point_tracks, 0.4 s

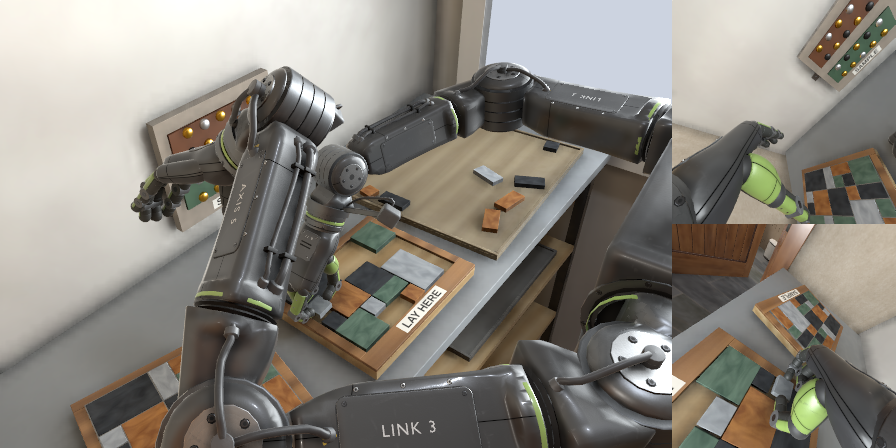R -27 132 901, 12 74 66, -64 57 -52, 14, tips 17 27 107, 17 66 108, 7 45 63, -10 43 56, -22 42 51. L -163 8 686, -24 84 48, 80 45 -40, 96, tips 15 12 123, 21 -106 124, 4 -106 125, -13 -107 122, -28 -104 102. Base. Camera 701, -5 -78 -63
0: (305.9, 253.2, 0.821)
1: (324.5, 300.7, 0.910)
2: (310.4, 314.6, 0.892)
3: (0.017, 0.027, 0.107)
4: (0.017, 0.066, 0.108)
5: (0.007, 0.045, 0.063)
6: (-0.010, 0.043, 0.056)
7: (-0.022, 0.042, 0.051)
10: (210.9, 137.2, 0.628)
11: (232.5, 253.2, 0.662)
12: (163.5, 208.2, 0.709)
13: (0.015, 0.012, 0.123)
14: (0.021, -0.106, 0.124)
15: (0.004, -0.106, 0.125)
16: (-0.013, -0.107, 0.122)
17: (-0.028, -0.104, 0.102)
base: (0.000, 0.000, 0.000)

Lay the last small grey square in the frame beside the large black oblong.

0: (306.0, 258.2, 0.828)
1: (321.7, 307.6, 0.913)
2: (313.4, 315.9, 0.902)
3: (0.017, 0.033, 0.104)
4: (0.019, 0.058, 0.105)
10: (210.7, 137.4, 0.628)
11: (232.4, 253.3, 0.663)
12: (163.4, 208.3, 0.709)
